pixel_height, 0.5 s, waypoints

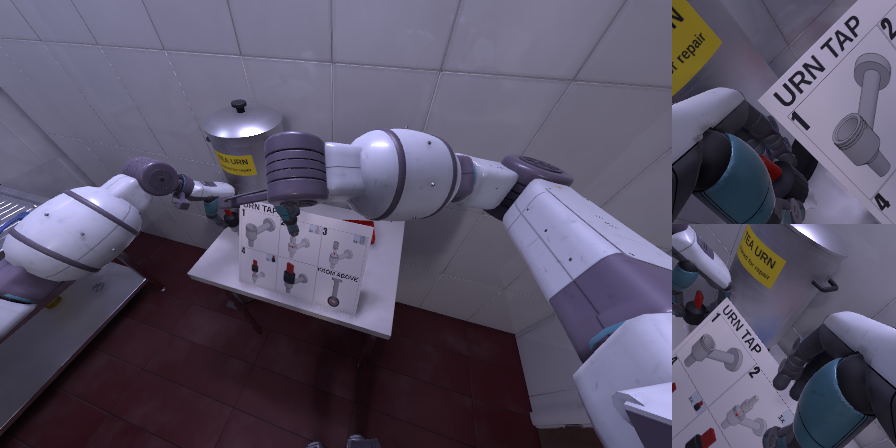R -105 388 372, -3 100 5, -22 -6 97, 41, tips 21 27 153, 33 89 155, 9 88 154. L -348 533 517, -1 100 -1, -60 -1 -80, 32, tips 23 -31 153, 34 -83 154, 9 -84 154. Base. Camera 721, 0 74 68, 100 0 0

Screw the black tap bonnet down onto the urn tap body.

R291219333500500500501t500500500m500500501 L230217189500481500504t500502499i500498500m500498500
